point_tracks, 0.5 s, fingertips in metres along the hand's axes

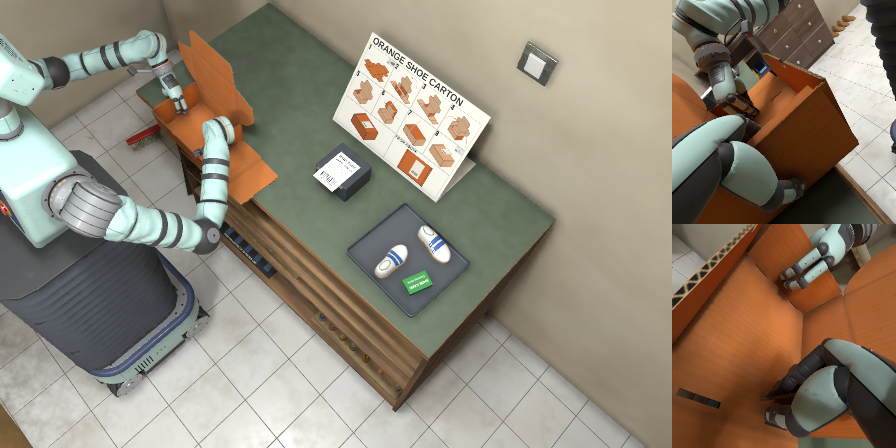R -338 -243 1796, 12 43 90, -35 -83 44, 0, tips 9 24 103, 17 33 102, 4 35 104. L -486 -349 1834, -5 56 83, -69 -62 38, 12, tips 13 -26 103, 17 -48 104, 4 -54 103. Base. Camera 1503, 4 -47 -88
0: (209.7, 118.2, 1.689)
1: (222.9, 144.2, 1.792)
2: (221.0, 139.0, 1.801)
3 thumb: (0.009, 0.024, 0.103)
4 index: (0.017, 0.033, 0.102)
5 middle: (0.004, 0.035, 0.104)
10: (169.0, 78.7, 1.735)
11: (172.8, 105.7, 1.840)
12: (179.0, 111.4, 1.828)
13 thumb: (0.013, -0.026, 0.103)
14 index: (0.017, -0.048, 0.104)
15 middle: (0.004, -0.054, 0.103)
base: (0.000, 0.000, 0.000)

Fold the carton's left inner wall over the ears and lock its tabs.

0: (209.4, 118.4, 1.689)
1: (222.6, 144.3, 1.792)
2: (220.7, 139.1, 1.801)
3 thumb: (0.015, 0.050, 0.093)
4 index: (0.015, 0.020, 0.094)
5 middle: (0.005, 0.028, 0.099)
10: (164.1, 75.9, 1.741)
11: (171.9, 106.7, 1.839)
12: (175.7, 109.6, 1.830)
13 thumb: (0.014, -0.041, 0.099)
14 index: (0.017, -0.034, 0.099)
15 middle: (0.004, -0.047, 0.102)
